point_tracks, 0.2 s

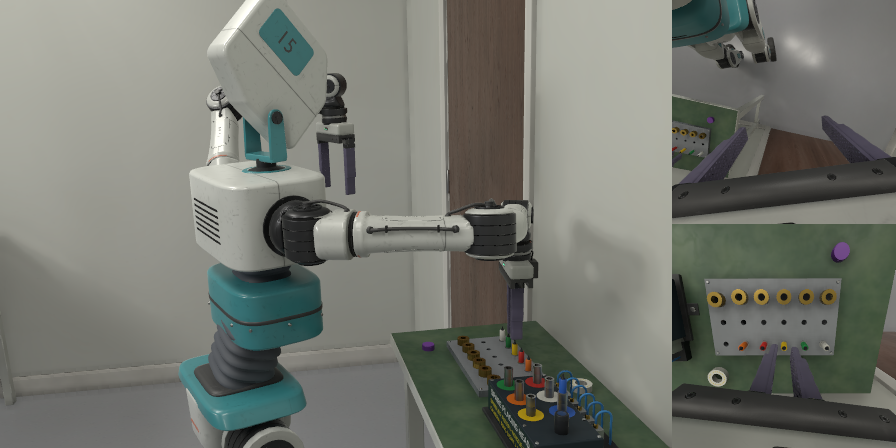R 388 232 1456, 5 97 23, 5 -23 97, 22. L 5 -99 1757, 5 97 23, -45 -18 87, 128. Base. Camera 652, -5 -97 -23
0: (514.3, 277.0, 1.429)
1: (515.9, 333.5, 1.436)
2: (511.9, 326.0, 1.477)
10: (334.3, 139.3, 1.729)
11: (324.3, 181.5, 1.821)
12: (350.2, 189.0, 1.692)
base: (0.000, 0.000, 0.000)

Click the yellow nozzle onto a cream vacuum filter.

0: (514.3, 277.9, 1.429)
1: (515.9, 334.3, 1.436)
2: (511.9, 326.8, 1.477)
